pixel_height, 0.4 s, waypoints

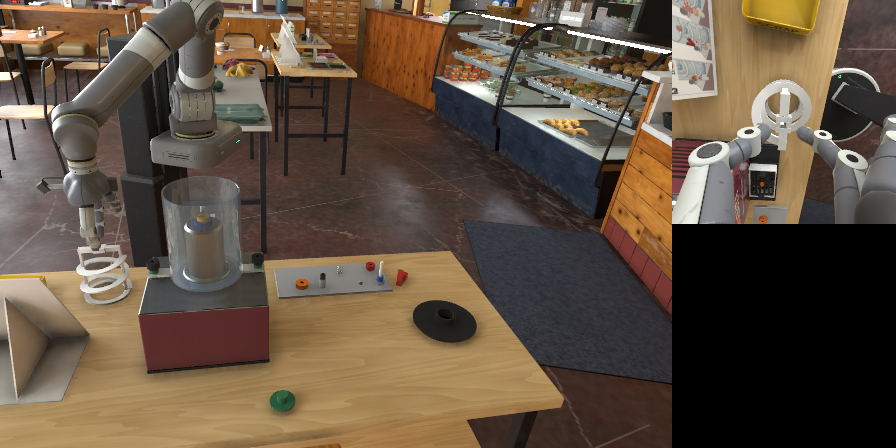R -553 615 1039, -1 100 1, -23 -1 97, 35, tips 0 -30 176, 30 125 157, 0 28 178, -30 124 157. Base. Camera 787, 3 47 88, 100 -6 0

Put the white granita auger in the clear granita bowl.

R098242149500501500501t500500500i500501499m500499500r500500501 B500500500
